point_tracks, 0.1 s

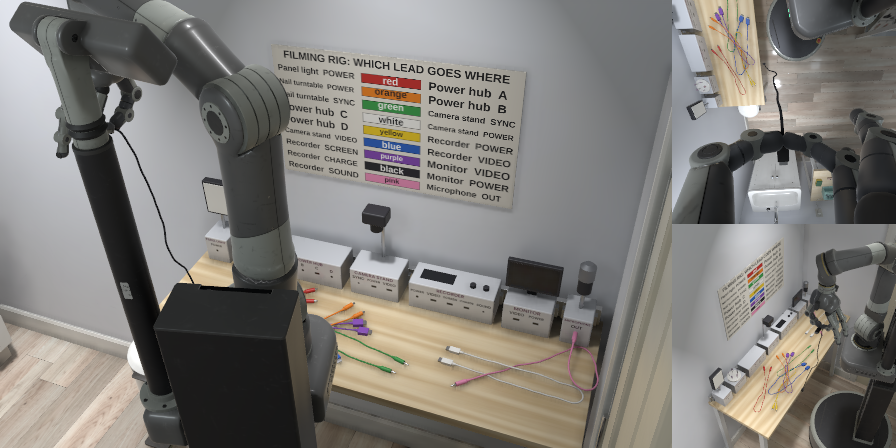R -410 -174 1302, -4 80 60, -47 52 -72, 0, tips 0 -13 158, 30 94 176, 0 8 161, -30 94 177. Base. Camera 1312, -6 -81 -59
0: (100.8, 67.1, 1.230)
1: (115.1, 125.8, 1.309)
2: (107.5, 130.4, 1.295)
3: (0.000, -0.013, 0.158)
4: (0.030, 0.094, 0.176)
5: (0.000, 0.008, 0.161)
6: (-0.030, 0.094, 0.177)
base: (0.000, 0.000, 0.000)

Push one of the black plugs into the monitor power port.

0: (100.9, 67.1, 1.230)
1: (115.2, 125.7, 1.309)
2: (107.4, 130.4, 1.294)
3: (0.000, -0.004, 0.153)
5: (0.000, -0.007, 0.152)
